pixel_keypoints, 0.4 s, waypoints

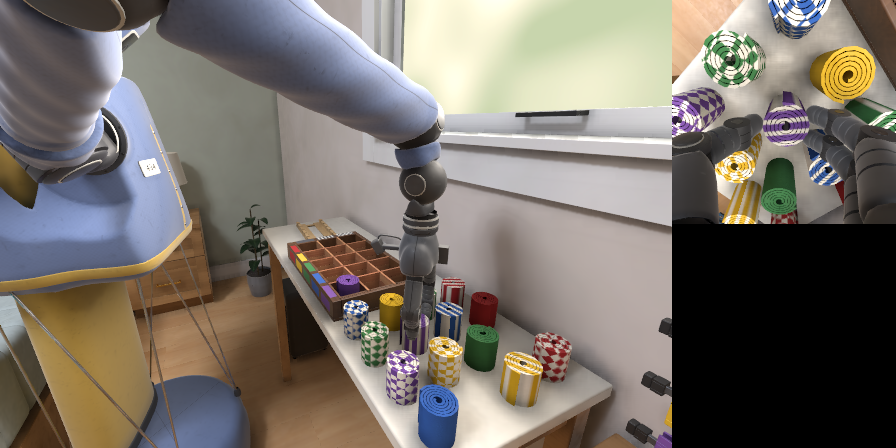R 152 179 613, 3 95 31, 38 -30 88, 46, tips 0 -35 176, 15 33 178, -15 33 178. Base. Camera 434, -3 -95 -31

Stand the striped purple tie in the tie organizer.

R582520479577621491580600470t500512497i500490498m500490498 B500500500
